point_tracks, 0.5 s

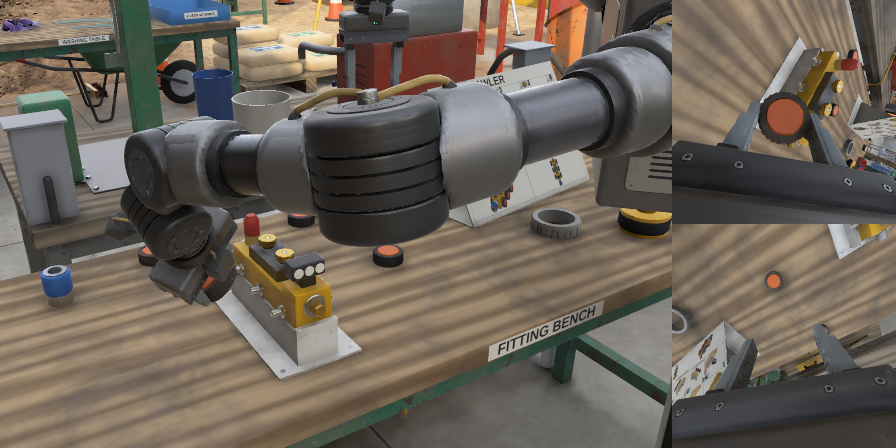R 65 -246 1215, 1 90 43, -97 11 -20, 68. L -161 69 913, 7 39 92, 45 -83 31, 54. Base. Camera 1448, -1 -91 -42
0: (373.0, 11.2, 1.164)
1: (396.0, 80.6, 1.224)
2: (347.7, 83.9, 1.206)
10: (188.3, 243.1, 0.802)
11: (226.6, 251.9, 0.924)
12: (197.8, 300.5, 0.901)
base: (0.000, 0.000, 0.000)

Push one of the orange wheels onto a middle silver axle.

0: (373.1, 11.2, 1.164)
1: (396.1, 80.6, 1.224)
2: (347.9, 83.8, 1.206)
10: (169.4, 296.5, 0.904)
11: (209.8, 273.7, 1.023)
12: (211.8, 317.9, 1.015)
